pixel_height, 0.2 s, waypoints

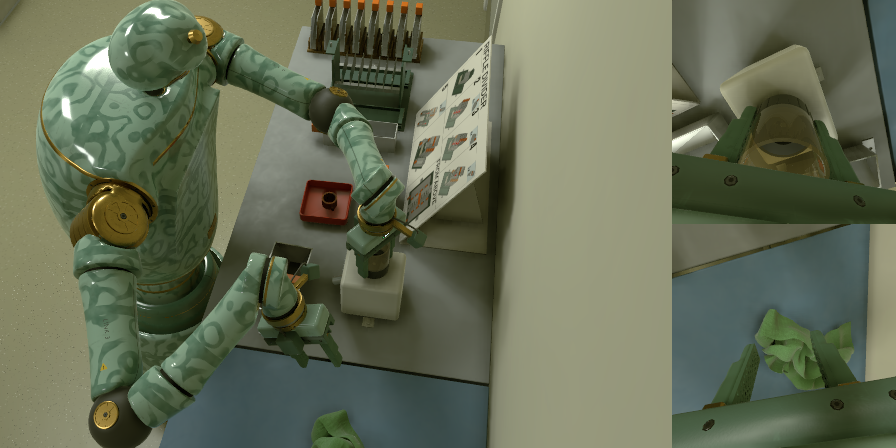R -48 1062 539, 36 92 -16, 90 -39 -18, 54. L 56 1101 766, 1 100 -1, -73 0 -68, 56. Base. Camera 1238, -1 79 62, 100 2 0

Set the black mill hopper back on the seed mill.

R318358176 L373261137501561499494 B500500500
